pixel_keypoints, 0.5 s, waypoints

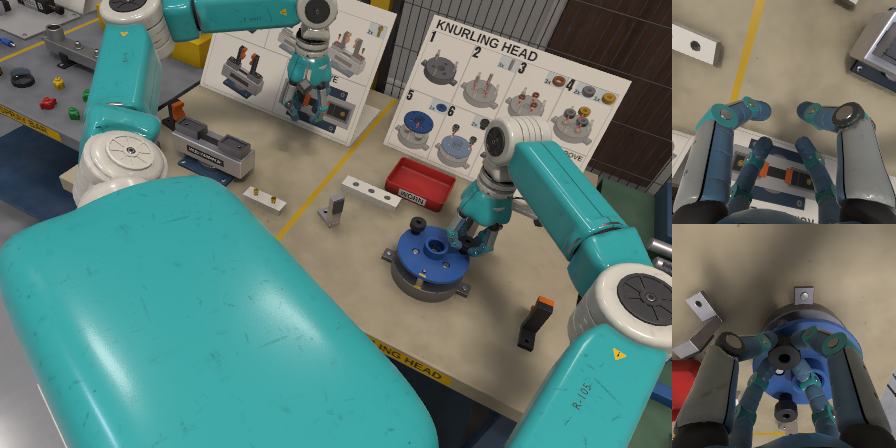R 227 31 832, -13 69 71, -95 12 -29, 21, tips 0 -17 123, 17 0 123, 0 18 123, -17 0 123. L -60 -222 956, -13 68 72, -75 41 -52, 35, tips 0 24 123, 24 0 123, 0 -24 123, -24 0 123. Base. Camera 681, 13 -69 -72

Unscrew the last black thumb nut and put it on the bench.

R656445495630515499632531492t500517491i478499487m501479488r521499489 L474245499457337498480324501t500500500i501500500m500499500r499500500 B500500500
